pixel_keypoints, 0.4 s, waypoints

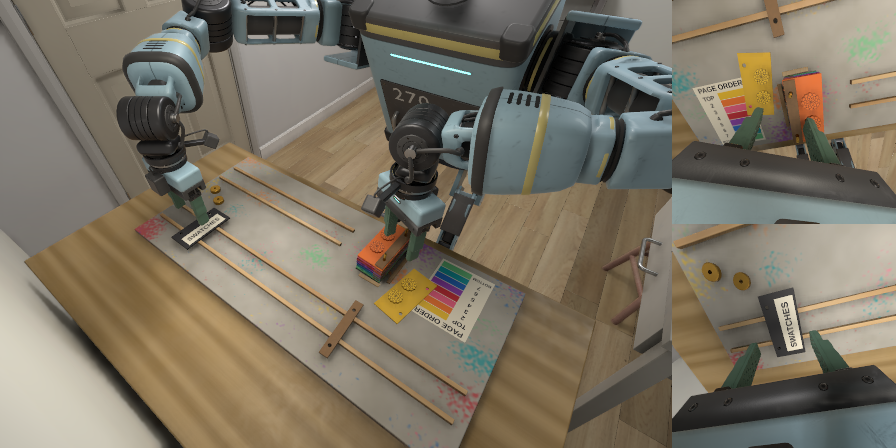R -299 -29 707, 0 68 74, 79 45 -42, 69. L 116 30 611, 1 71 70, -47 -62 63, 57. Base. Camera 561, -2 -70 -72

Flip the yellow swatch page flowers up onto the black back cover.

R334407500 L584468452577517475567578443 B500500500
